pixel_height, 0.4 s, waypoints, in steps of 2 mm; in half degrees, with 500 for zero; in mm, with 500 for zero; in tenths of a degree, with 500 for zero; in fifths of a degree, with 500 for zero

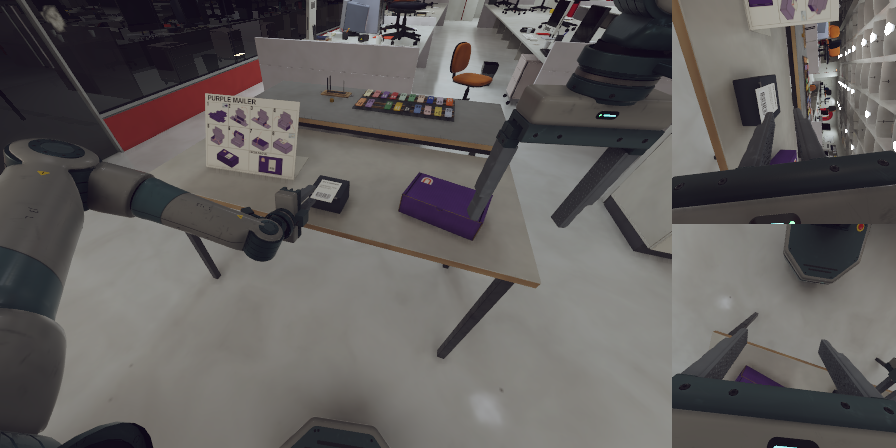R 271 246 273, 0 100 0, -99 0 13, 112. L -75 451 581, 30 26 92, 6 -97 25, 30. Base. Head 7 44. Camera 1380, 0 70 71, 100 0 0

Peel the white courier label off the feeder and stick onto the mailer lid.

R518212567500500500500 L314204436503505502500 B500500500 E501500
